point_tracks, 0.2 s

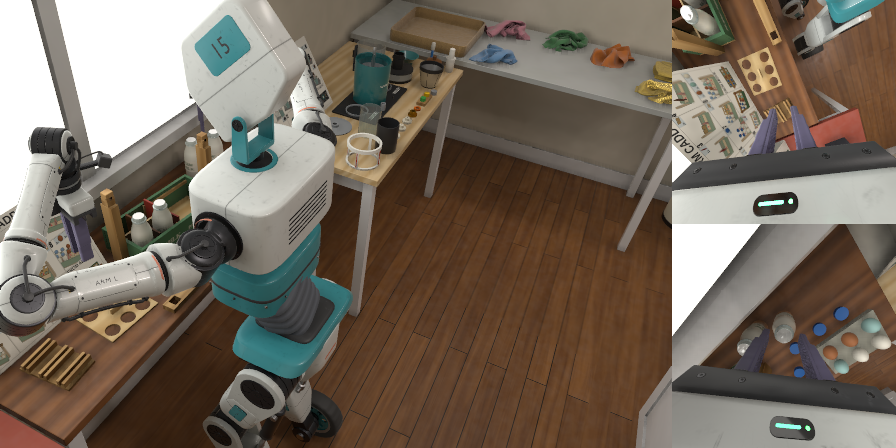R -405 -319 1935, -6 76 64, 97 -10 21, 54. L -530 55 1229, -7 77 64, 73 47 -49, 26. Base. Camera 1184, 6 -77 -64
0: (209.1, 92.9, 1.858)
1: (200.2, 126.7, 1.927)
2: (223.2, 125.3, 1.943)
10: (68.3, 203.9, 1.152)
11: (86.9, 254.6, 1.218)
12: (75.6, 243.7, 1.240)
base: (0.000, 0.000, 0.000)

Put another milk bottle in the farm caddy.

0: (209.4, 96.7, 1.866)
1: (200.6, 130.2, 1.935)
2: (223.4, 128.8, 1.951)
10: (68.3, 203.9, 1.152)
11: (86.8, 254.6, 1.218)
12: (75.5, 243.7, 1.240)
